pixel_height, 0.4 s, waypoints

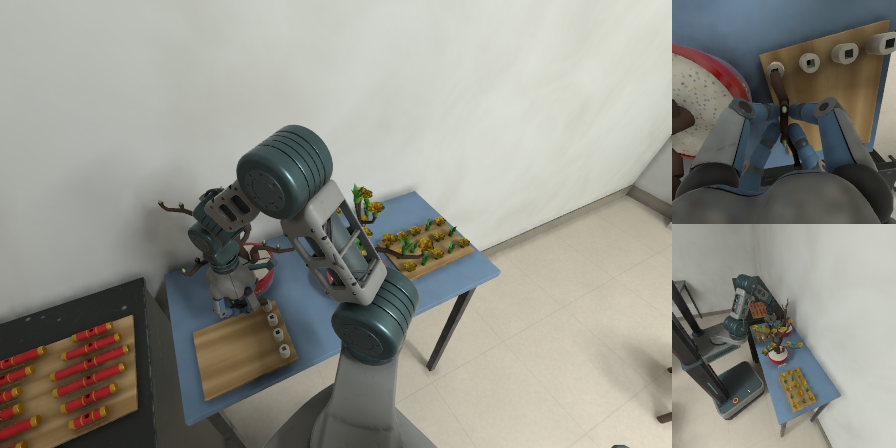R -239 714 449, 0 100 0, -54 0 -84, 21, tips 0 -20 158, 21 0 158, 0 20 158, -19 0 158. Base. Head -45 44. Camera 789, 0 69 72, 100 0 0

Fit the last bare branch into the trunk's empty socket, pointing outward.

R240303075500500500481t500516491i475500487m500478487r523500486 B500500500
